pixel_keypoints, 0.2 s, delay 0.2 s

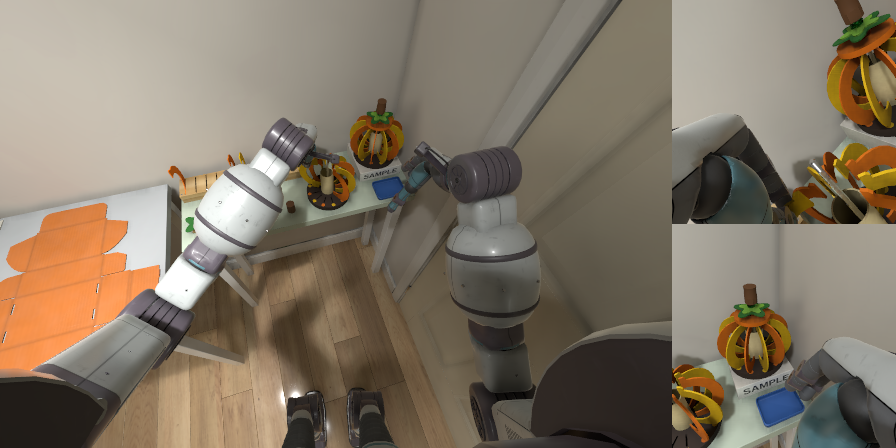R 164 -94 691, -47 37 80, 41 -72 56, 119, tips 21 -14 152, 30 130 154, 6 130 155. L -85 -188 825, -6 37 93, -5 93 -37, 0, tips 21 -50 153, 25 -67 154, 9 -56 79. Base. Camera 758, 0 -51 -86

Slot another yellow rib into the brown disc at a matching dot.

R601402500 L471368510471413506472401510t504484494i503516494m500500500 B500500500
